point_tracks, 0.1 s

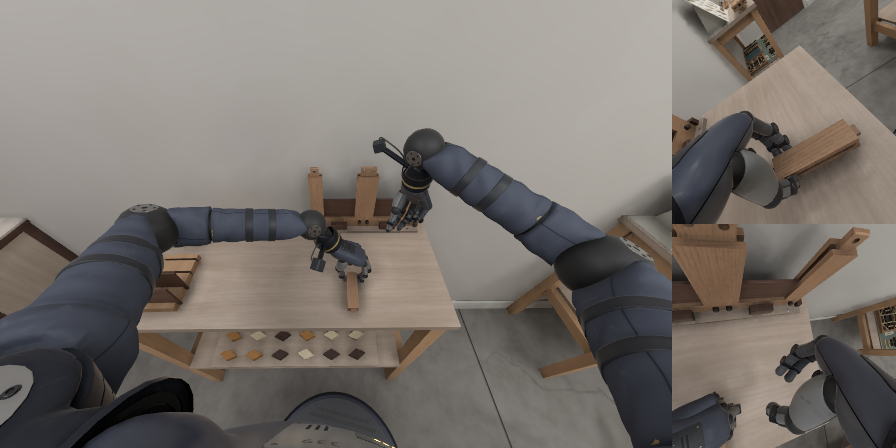R 152 4 591, -33 85 42, 62 -14 78, 34, tips 15 23 124, 23 72 125, 6 71 126, -10 40 66, -21 39 60. L 46 157 658, 0 75 66, -100 1 -1, 24, tips 15 -27 124, 23 -66 125, 6 -67 125, -10 -40 62, -21 -39 56. Base. Head 12 47. Camera 617, 0 -68 -73
0: (415.3, 182.1, 0.541)
1: (388.8, 225.9, 0.570)
2: (397.3, 223.0, 0.611)
3: (0.015, 0.023, 0.124)
4: (0.023, 0.072, 0.125)
5: (0.006, 0.071, 0.126)
6: (-0.010, 0.040, 0.066)
7: (-0.021, 0.039, 0.060)
10: (353.0, 249.1, 0.578)
11: (343.3, 277.0, 0.657)
12: (358.5, 276.8, 0.658)
13: (0.015, -0.027, 0.124)
14: (0.023, -0.066, 0.125)
15: (0.006, -0.067, 0.125)
16: (-0.010, -0.040, 0.062)
17: (-0.021, -0.039, 0.056)
base: (0.000, 0.000, 0.000)
head: (0.209, 0.821)

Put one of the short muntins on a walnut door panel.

0: (415.3, 182.1, 0.540)
1: (388.7, 225.9, 0.569)
2: (397.3, 223.0, 0.611)
3: (0.015, 0.023, 0.125)
10: (351.9, 243.1, 0.563)
11: (347.7, 271.7, 0.644)
12: (358.0, 270.7, 0.644)
13: (0.016, -0.038, 0.122)
14: (0.023, -0.059, 0.124)
15: (0.006, -0.062, 0.123)
16: (-0.010, -0.040, 0.060)
17: (-0.020, -0.039, 0.054)
head: (0.211, 0.820)
